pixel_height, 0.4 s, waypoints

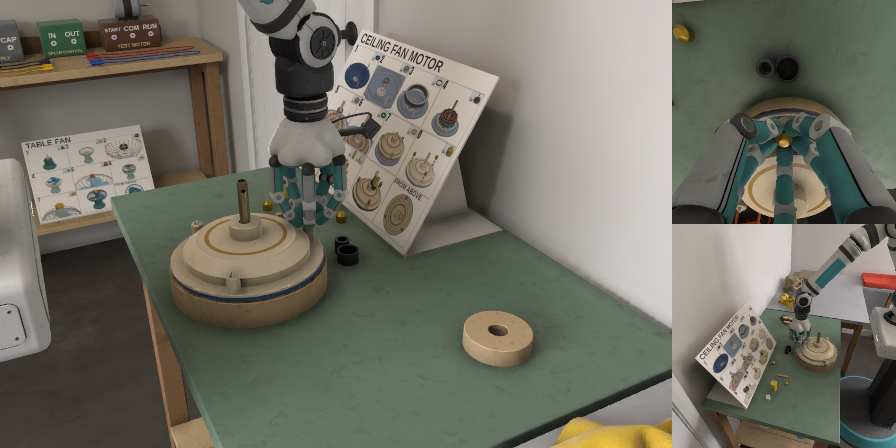R -45 421 846, 0 100 0, -53 0 -85, 15, tips 0 -15 147, 14 -5 147, 9 12 148, -9 14 148, -14 -4 148. Base. Camera 511, -1 46 89, 100 1 0

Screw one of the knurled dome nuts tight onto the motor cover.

R308212093501408500504t500497500i503499500m502502499r498503499l497499499 B500500500
